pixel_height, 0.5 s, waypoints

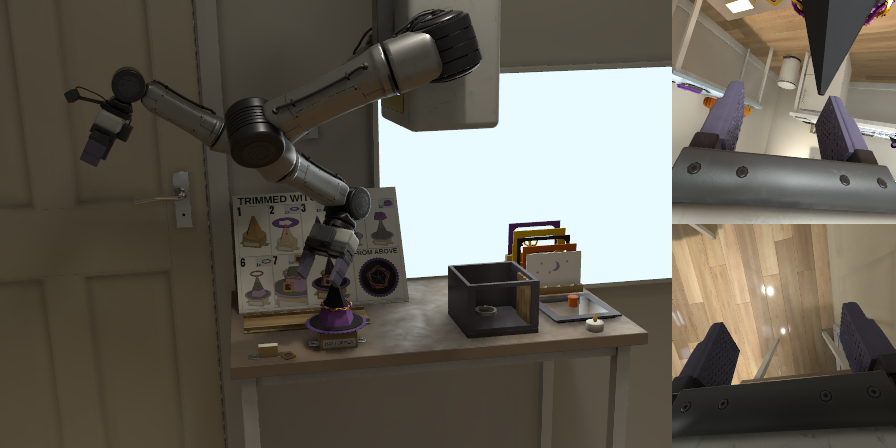R -539 218 1663, -50 87 -6, -12 0 99, 94. L -51 464 1510, -38 76 -53, 87 11 -48, 67. Base. Camera 628, -1 23 97, 100 3 0

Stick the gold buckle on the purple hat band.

R094154411500500499500 L309278160498543507494 B500500500
